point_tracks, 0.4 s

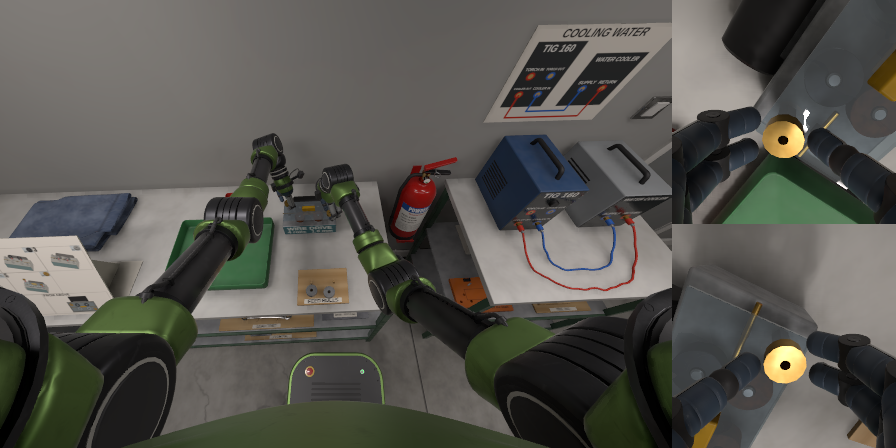R -24 -46 935, 5 60 80, 57 64 -52, 30, tips 0 -24 145, 12 23 146, -12 23 146. L -189 -85 958, -4 48 88, 54 75 -38, 30, tips 0 24 145, 12 -23 146, -12 -24 147. Base. Head 0 57. Camera 1724, 0 -54 -84
0: (326.1, 188.5, 0.840)
1: (325.1, 207.0, 0.948)
2: (332.4, 215.1, 0.922)
3: (0.000, -0.024, 0.145)
4: (0.012, 0.023, 0.146)
5: (-0.012, 0.023, 0.146)
10: (281.9, 181.8, 0.853)
11: (289.4, 205.8, 0.949)
12: (283.4, 196.5, 0.968)
13: (0.000, 0.024, 0.145)
14: (0.012, -0.023, 0.146)
15: (-0.012, -0.024, 0.147)
base: (0.000, 0.000, 0.000)
head: (0.001, 0.996)

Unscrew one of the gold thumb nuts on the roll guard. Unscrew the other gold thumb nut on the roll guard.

0: (326.0, 188.9, 0.839)
1: (325.6, 208.6, 0.944)
2: (332.1, 214.0, 0.926)
3: (0.000, -0.017, 0.144)
4: (0.012, 0.017, 0.145)
5: (-0.012, 0.016, 0.146)
10: (282.3, 182.2, 0.853)
11: (289.0, 205.2, 0.951)
12: (284.0, 197.5, 0.966)
13: (0.000, 0.018, 0.145)
14: (0.012, -0.019, 0.146)
15: (-0.012, -0.018, 0.146)
head: (-0.002, 0.994)
